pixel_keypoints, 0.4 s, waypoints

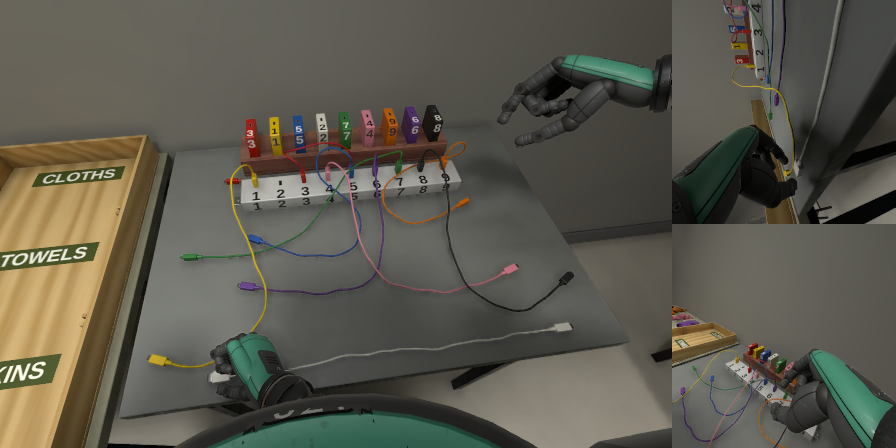R 247 -133 440, -58 51 64, -45 -85 27, 13, tips 15 27 124, 15 67 125, 6 44 74, -10 40 66, -21 39 60. L -173 234 501, -78 45 43, 15 81 -57, 11, tips 15 -28 125, 15 -65 125, 6 -44 75, -10 -40 66, -22 -39 60. Base. Head -8 52. Camera 575, 1 -58 -82

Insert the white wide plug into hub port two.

R776244501685368501671340501t501500500i500500500m500499500r500500500l500500500 L445694539393738539393711533t500500500i499500500m500500499r500500501l501500499 B500500500
